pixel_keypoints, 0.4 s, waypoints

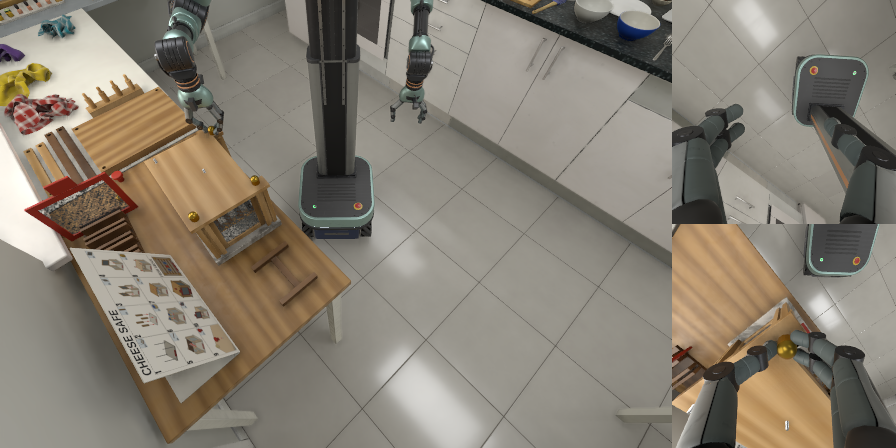R -381 -290 988, 2 51 86, 100 -8 2, 13, tips 0 -15 145, 12 15 146, -12 17 146. L 280 -419 1294, 2 51 86, -100 1 1, 90, tips 0 54 145, 12 -53 147, -12 -53 147. Base. Camera 1734, -2 -51 -86

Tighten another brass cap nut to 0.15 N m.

R358305501373353505376357496t500512495i500490496m500489496 L575303500554341500585341500t500500501i500500500m500500500 B500500500
